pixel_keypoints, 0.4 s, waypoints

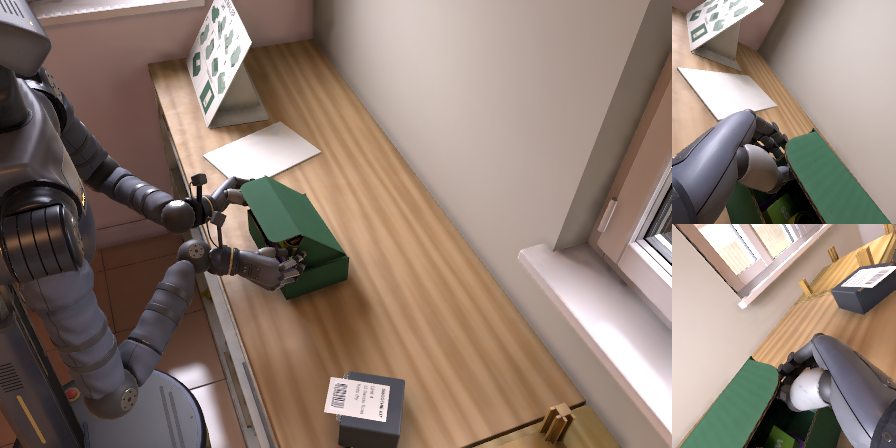R -81 68 1387, 70 -22 68, 67 53 -52, 0, tips 16 39 124, 21 53 126, 4 52 125, -12 51 120, -27 50 110. L -172 -66 1526, 94 16 31, 12 69 -72, 13, tips 16 -32 124, 21 -62 125, 3 -59 125, -12 -58 121, -27 -58 110. Base. Camera 1945, 4 -73 -69

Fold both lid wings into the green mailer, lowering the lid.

R419566502458540504466550502t500514495i499486494m500499500r500500500l499501500 L363438495413467488414440503t499514500i500484500m501482500r500483501l500479499
